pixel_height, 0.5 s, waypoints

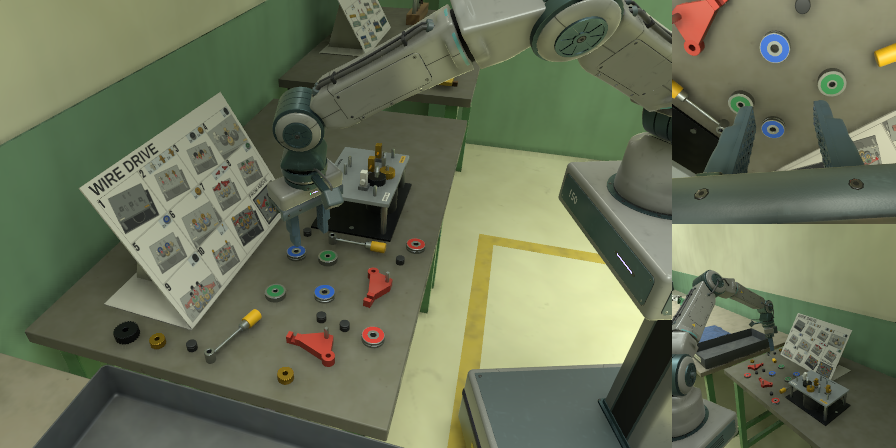R -51 515 697, 0 99 17, -82 10 -56, 44. Base. Camera 677, -1 58 81, 100 1 0

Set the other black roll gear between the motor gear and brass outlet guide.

R281263161503560512500 B500500500
